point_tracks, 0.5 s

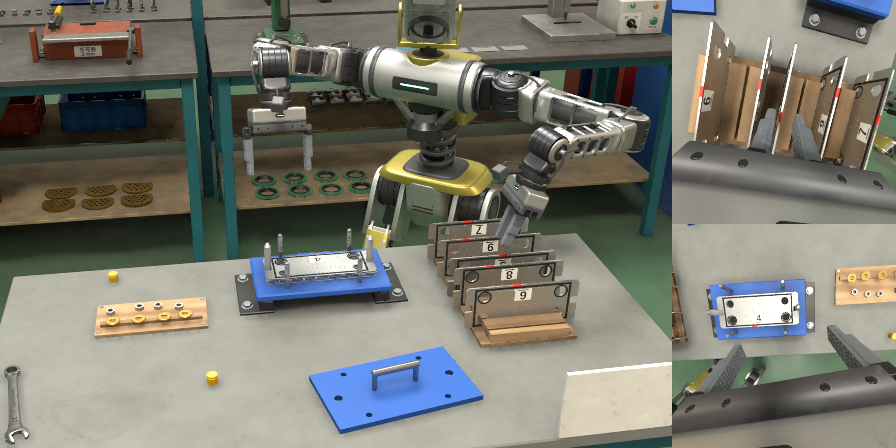R -116 -116 1852, 4 98 19, -94 10 -32, 110. L 345 26 1853, -35 87 36, -17 -43 89, 24. Base. Camera 1002, 1 -89 -45
0: (275.4, 107.0, 1.829)
1: (308.7, 163.7, 1.873)
2: (247.4, 168.6, 1.832)
10: (528.6, 183.7, 1.810)
11: (500.2, 230.8, 1.872)
12: (507.3, 240.4, 1.833)
base: (0.000, 0.000, 0.000)

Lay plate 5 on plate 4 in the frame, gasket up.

0: (275.4, 107.0, 1.829)
1: (308.7, 163.6, 1.873)
2: (247.4, 168.5, 1.832)
10: (530.7, 188.4, 1.811)
11: (502.3, 234.8, 1.875)
12: (509.4, 244.7, 1.837)
